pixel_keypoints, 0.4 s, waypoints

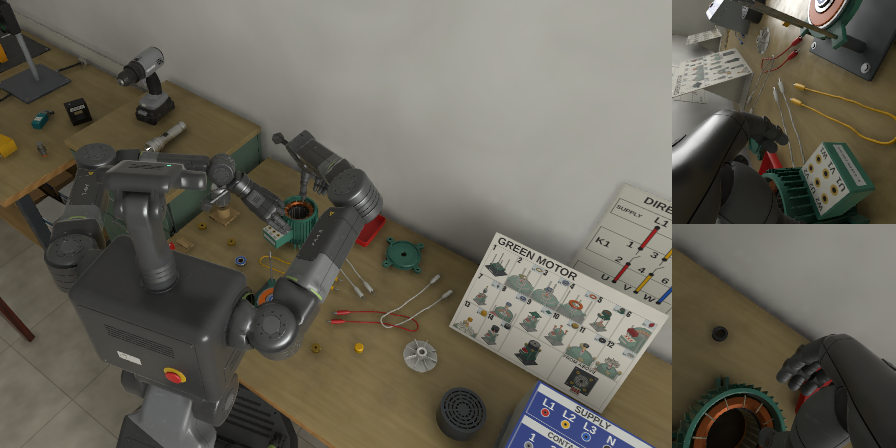R -76 -96 1521, -20 78 59, 58 -39 71, 47, tips 15 16 124, 21 78 126, 4 78 125, -12 79 122, -27 81 109. L -178 -12 1469, 32 32 89, -69 -56 45, 82, tips 15 2 125, 23 -96 126, 6 -95 125, -10 -40 66, -21 -39 60. Base. Camera 1225, 5 -66 -75

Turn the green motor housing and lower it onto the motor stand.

R480438551467491551479480545t500500500i500500500m500500500r500500500 L420494532427498531450529529t500500500m500500500r500500500l501500500 B500500500
